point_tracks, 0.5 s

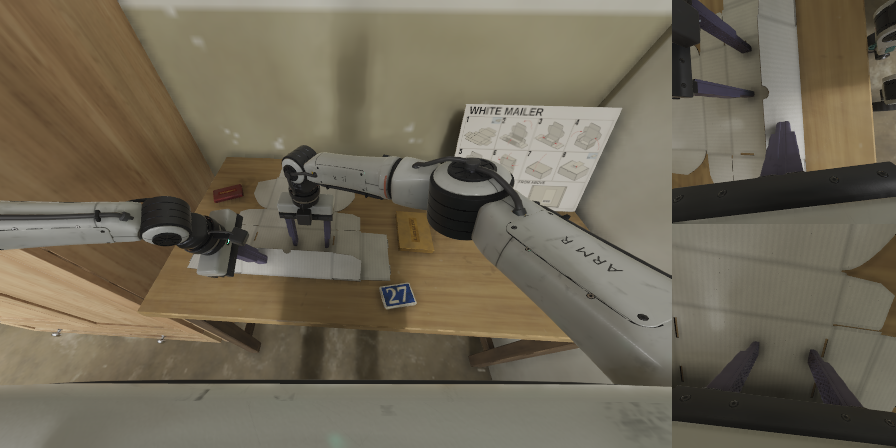R -71 50 647, 0 66 75, 100 6 -4, 80. L -192 90 574, 26 37 89, 1 92 -38, 0. Base. Head 0 53. Camera 559, 0 -61 -79
0: (306.6, 211.5, 0.556)
1: (293.2, 239.4, 0.649)
2: (327.6, 241.5, 0.645)
10: (227.9, 245.1, 0.467)
11: (259.5, 262.0, 0.570)
12: (260.5, 254.3, 0.578)
base: (0.000, 0.000, 0.000)
head: (0.002, 0.920)

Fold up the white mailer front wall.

0: (308.3, 216.5, 0.571)
1: (294.7, 244.0, 0.661)
2: (328.6, 245.8, 0.658)
10: (187.3, 262.9, 0.432)
11: (225.0, 281.1, 0.533)
12: (225.4, 273.0, 0.542)
